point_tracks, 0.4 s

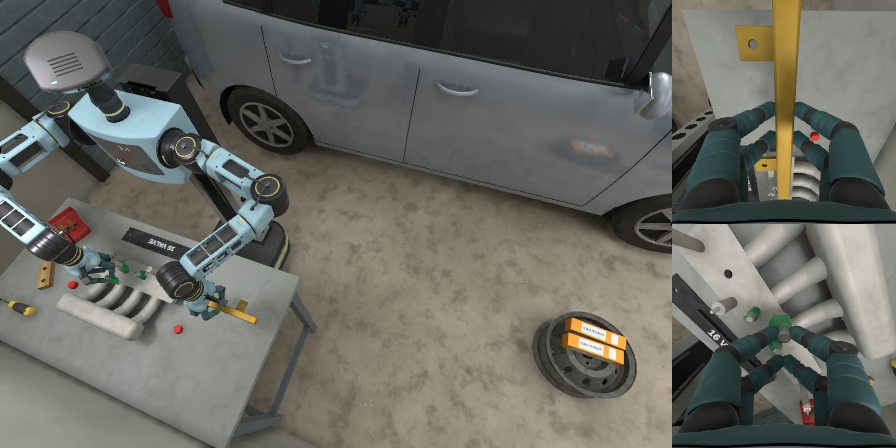R -740 157 1059, 5 47 88, -79 56 -25, 8, tips 18 -12 131, 19 13 131, -19 5 130, -19 -7 131. L -357 233 962, 6 47 88, -35 84 -42, 13, tips 19 15 131, 19 -14 131, -19 -14 130, -19 15 131. Base. Camera 1950, -6 -47 -88
0: (76.4, 258.0, 0.954)
1: (108.6, 269.3, 1.063)
2: (100.1, 274.6, 1.056)
3: (0.018, -0.012, 0.131)
4: (0.019, 0.013, 0.131)
5: (-0.019, 0.005, 0.130)
6: (-0.019, -0.007, 0.131)
10: (194.4, 291.1, 0.856)
11: (209.5, 308.3, 0.955)
12: (215.3, 297.5, 0.969)
13: (0.019, 0.015, 0.131)
14: (0.019, -0.014, 0.131)
15: (-0.019, -0.014, 0.130)
16: (-0.019, 0.015, 0.131)
base: (0.000, 0.000, 0.000)

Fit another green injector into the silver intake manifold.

0: (112.6, 262.3, 0.970)
1: (137.8, 272.8, 1.081)
2: (136.1, 278.7, 1.071)
3: (0.018, -0.004, 0.127)
4: (0.019, 0.000, 0.125)
5: (-0.019, -0.007, 0.124)
6: (-0.019, 0.005, 0.124)
10: (194.1, 290.8, 0.856)
11: (210.5, 305.9, 0.957)
12: (214.0, 299.4, 0.965)
13: (0.019, -0.007, 0.121)
14: (0.019, 0.024, 0.105)
15: (-0.019, 0.022, 0.106)
16: (-0.019, -0.021, 0.107)
